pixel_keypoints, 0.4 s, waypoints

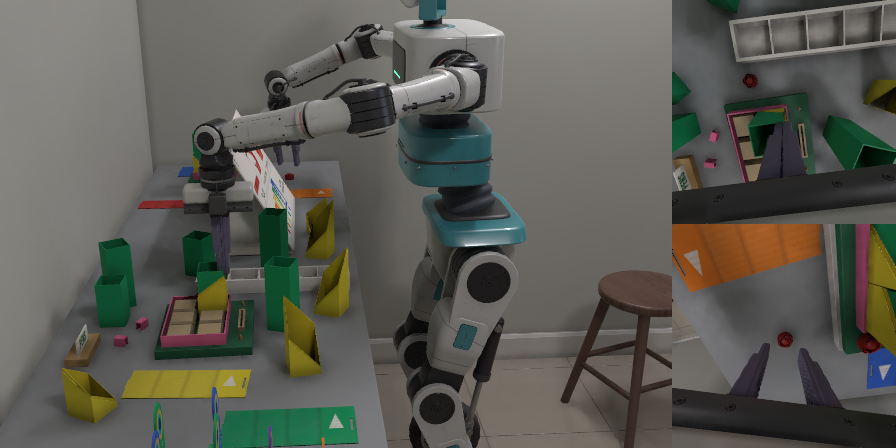R -145 -194 2504, 11 82 55, -94 -10 33, 44. L -219 83 1590, 2 94 33, 100 -4 7, 0. Base. Camera 719, -2 -94 -34

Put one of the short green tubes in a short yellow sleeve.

R446352500 L383479501396565501379566501 B500500500
